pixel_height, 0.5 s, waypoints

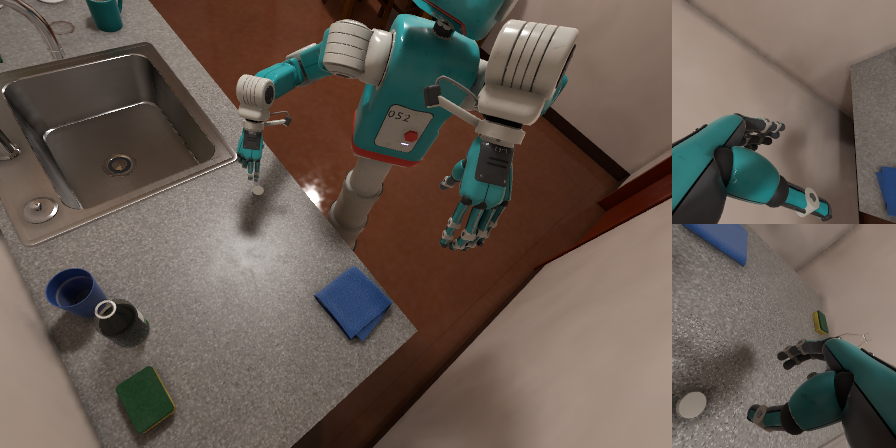R -40 646 503, 0 100 0, 0 0 -100, 44, tips 10 5 82, 16 59 83, 4 58 83, -6 27 44, -14 25 40. L 197 299 208, 0 100 0, 11 0 99, 63, tips 10 8 81, 14 -69 82, 3 -70 83, -8 -70 80, -19 -69 68. Camera 787, 19 85 50, 98 -22 0

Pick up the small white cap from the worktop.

R258180056500497500499t500499500i500499500m500499500r500501500l500501500 L446211488
